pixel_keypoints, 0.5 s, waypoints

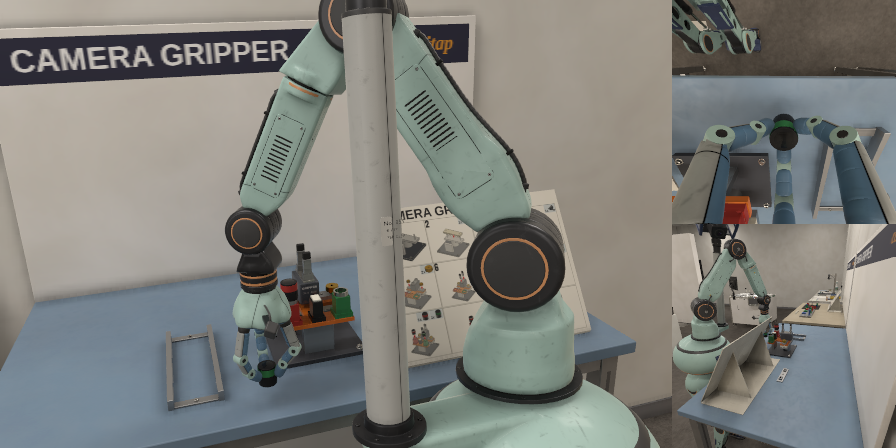R -117 243 954, 4 95 29, -97 -3 23, 25, tips 0 -21 146, 18 10 146, -17 10 146. Base. Camera 574, -4 -95 -30

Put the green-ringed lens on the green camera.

R468474551480570558464573540t500514493i481489489m518488489 B500500500
